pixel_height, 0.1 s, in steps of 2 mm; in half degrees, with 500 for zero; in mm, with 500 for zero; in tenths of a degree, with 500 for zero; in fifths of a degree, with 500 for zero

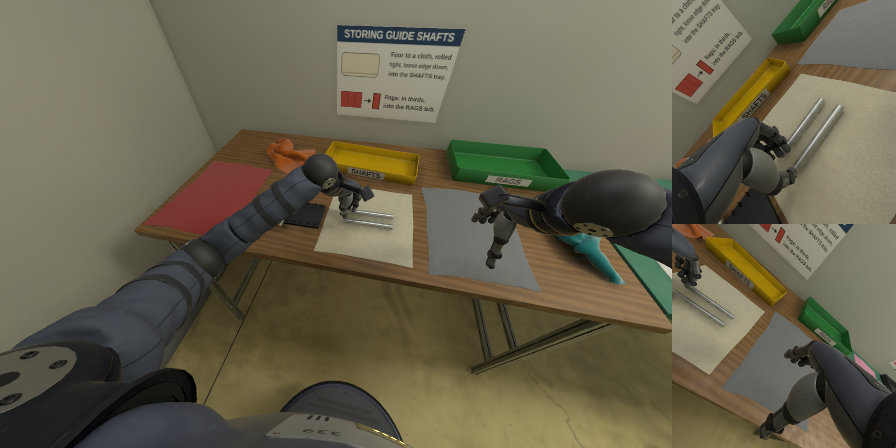R 306 363 287, 0 100 0, 21 0 98, 96, tips 15 -12 123, 21 106 124, 4 106 125, -13 107 122, -28 104 102. L 37 466 469, 0 100 0, -54 0 -84, 23, tips 15 -28 124, 21 -66 125, 4 -66 125, -12 -66 121, -28 -68 109. Base. Head 12 48. Camera 1365, 0 74 67, 100 0 0

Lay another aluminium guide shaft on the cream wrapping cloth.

R484237501 L339209450500518500501t500500500i500500500m500500500r500499500l500499500 B500500500
